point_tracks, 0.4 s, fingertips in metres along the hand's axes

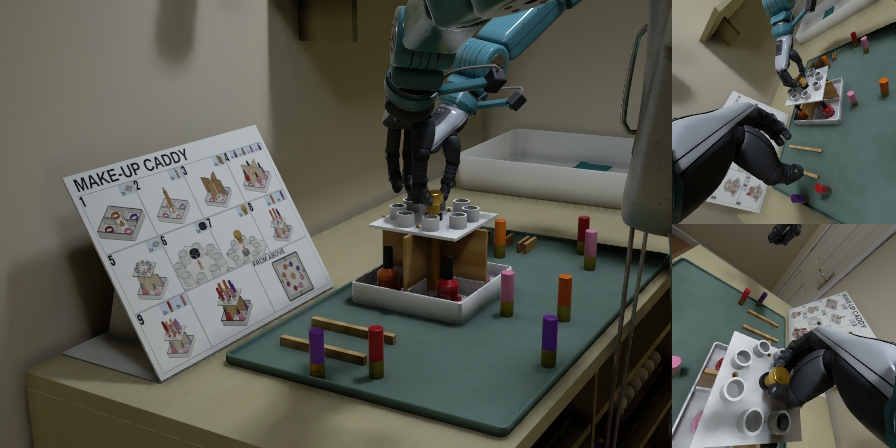R 152 -46 1502, 3 96 29, -84 18 -51, 22, tips 14 27 124, 24 64 125, 6 64 125. L 94 -48 1217, 2 96 29, 21 28 -94, 42, tips 15 -18 124, 23 -75 126, 6 -75 125. Base. Camera 562, -2 -96 -28
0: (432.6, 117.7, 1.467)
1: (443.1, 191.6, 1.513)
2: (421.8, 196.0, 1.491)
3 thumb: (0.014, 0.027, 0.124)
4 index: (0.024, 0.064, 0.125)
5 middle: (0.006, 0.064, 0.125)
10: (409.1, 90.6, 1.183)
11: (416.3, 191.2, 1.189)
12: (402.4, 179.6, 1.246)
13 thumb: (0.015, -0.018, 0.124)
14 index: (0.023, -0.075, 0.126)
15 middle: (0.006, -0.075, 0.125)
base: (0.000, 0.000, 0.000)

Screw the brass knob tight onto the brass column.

0: (432.9, 118.4, 1.467)
1: (441.3, 194.0, 1.502)
2: (424.1, 194.8, 1.501)
3 thumb: (0.016, 0.042, 0.120)
4 index: (0.022, 0.056, 0.123)
5 middle: (0.006, 0.057, 0.122)
10: (409.3, 90.4, 1.184)
11: (416.6, 191.0, 1.189)
12: (402.6, 179.4, 1.247)
13 thumb: (0.015, -0.019, 0.124)
